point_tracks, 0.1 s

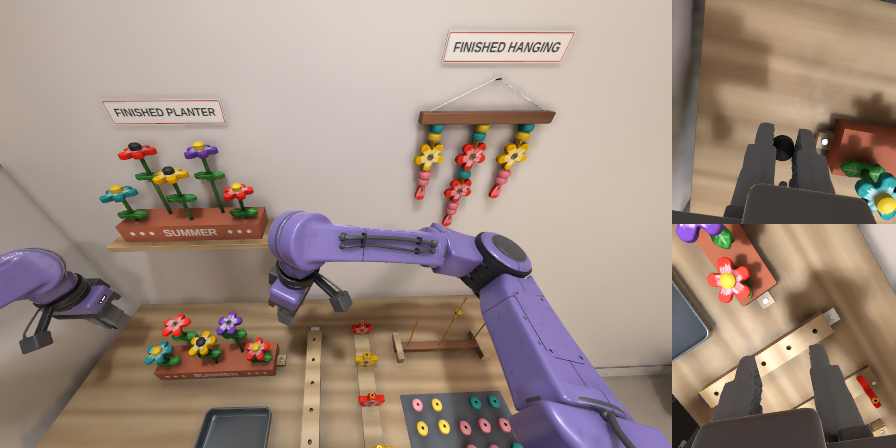R -90 173 457, -20 73 66, 36 -57 74, 38. L -513 226 521, 0 70 72, 100 -2 3, 16. Base. Camera 642, 0 -80 -60
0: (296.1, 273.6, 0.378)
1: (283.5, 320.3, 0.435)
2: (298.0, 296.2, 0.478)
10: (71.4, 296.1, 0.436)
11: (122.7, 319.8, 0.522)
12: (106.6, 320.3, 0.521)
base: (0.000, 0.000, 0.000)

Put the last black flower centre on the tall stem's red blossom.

0: (338.6, 272.1, 0.379)
1: (320.2, 315.7, 0.442)
2: (336.3, 294.7, 0.480)
10: (66.3, 306.0, 0.384)
11: (119.6, 331.7, 0.469)
12: (109.8, 332.0, 0.469)
